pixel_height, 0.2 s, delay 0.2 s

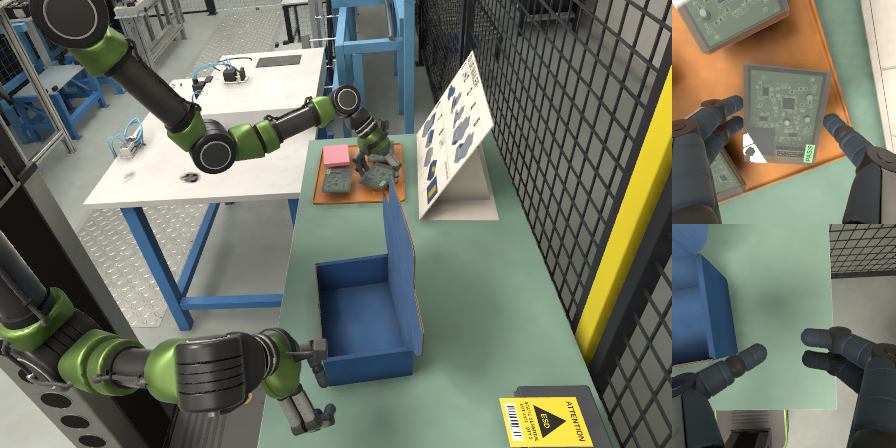R -78 656 380, 50 87 0, 1 0 -100, 30, tips 0 -24 130, 12 23 131, -12 23 131. L 46 755 1103, 9 99 14, 83 0 -56, 79, tips 0 49 146, 12 -47 147, -12 -48 147. Base. Camera 788, -6 64 77, 100 10 0

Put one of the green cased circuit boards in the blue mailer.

R326398132500500500499t500500499i500501500m500500500 L378174030500499500478t500491498i500507498m500507498 B500500500
